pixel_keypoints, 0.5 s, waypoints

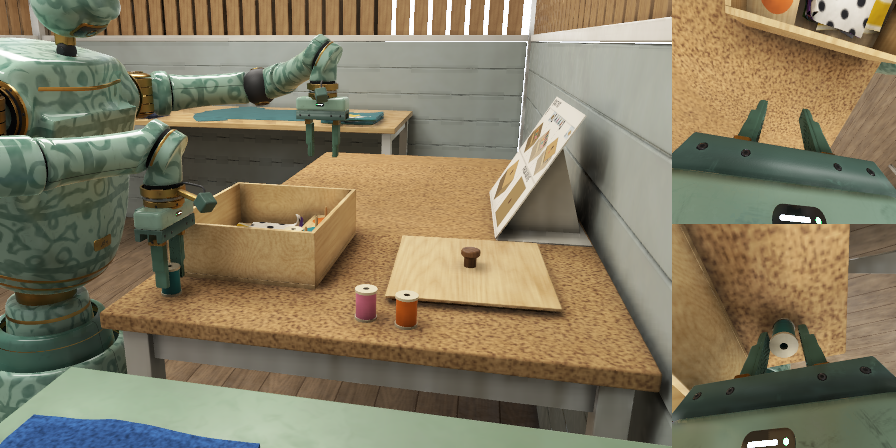R -273 84 1001, 0 96 28, -24 27 -93, 40. L -29 -166 1384, 0 96 29, -97 -7 23, 46. Base. Camera 1202, 0 -96 -29

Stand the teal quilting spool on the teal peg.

R328469500342566498327583502
